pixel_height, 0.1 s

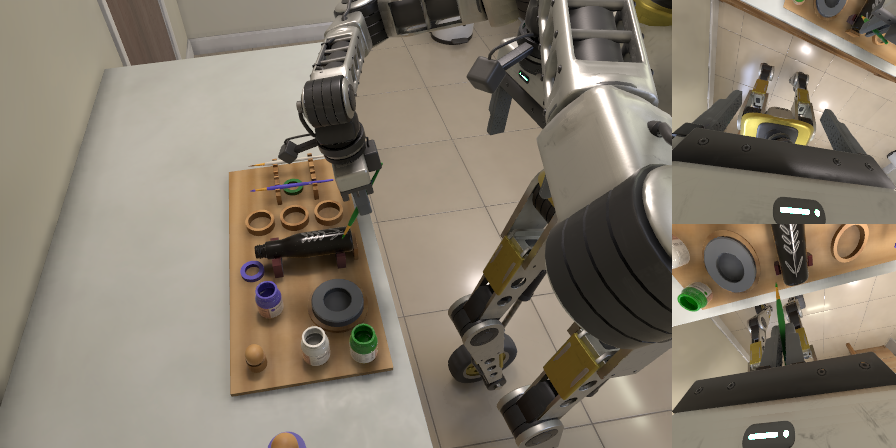R 14 589 581, 21 98 3, -14 0 99, 7. L 198 392 460, 0 100 0, -29 0 96, 110. Base. Camera 763, -4 74 67, 100 5 0

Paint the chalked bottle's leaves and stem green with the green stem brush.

R358193168500500501493 L521153371 B500500500
